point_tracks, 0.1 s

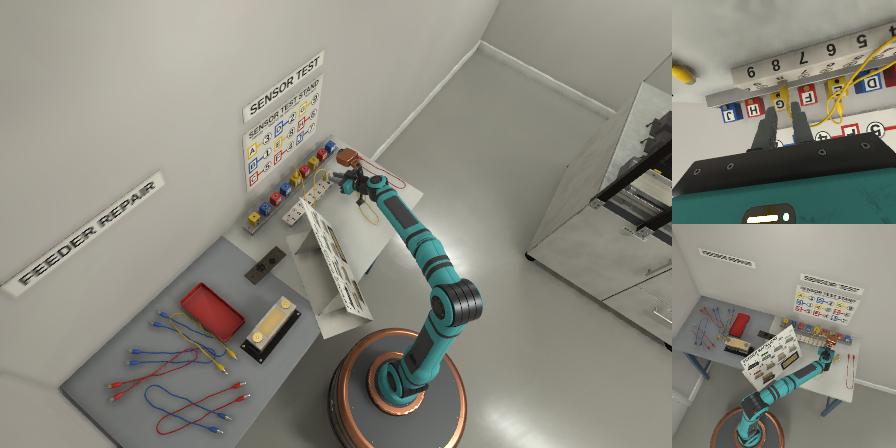R -10 -196 1602, -77 -27 58, -60 63 -50, 21. Camera 1339, 15 -51 -85
0: (355.7, 181.9, 1.532)
1: (335.5, 173.1, 1.612)
2: (329.6, 178.7, 1.591)

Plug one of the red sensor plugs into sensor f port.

0: (362.8, 177.5, 1.508)
1: (343.9, 168.8, 1.597)
2: (334.1, 174.6, 1.557)
